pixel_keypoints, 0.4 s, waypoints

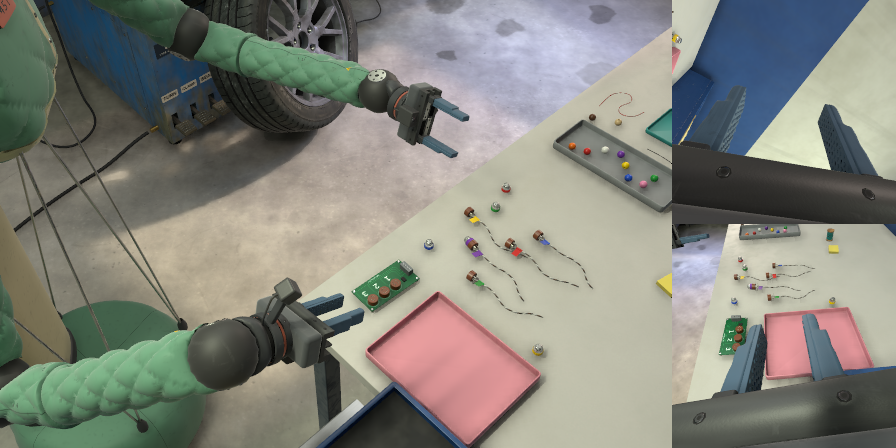R 13 122 1057, 74 -19 64, 66 42 -63, 33. L 225 -168 1396, 65 50 -57, 20 -84 -50, 65. Camera 1141, -2 -66 -75

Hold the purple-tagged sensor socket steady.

R455632519509595517531615519 L583347486611401487613431506
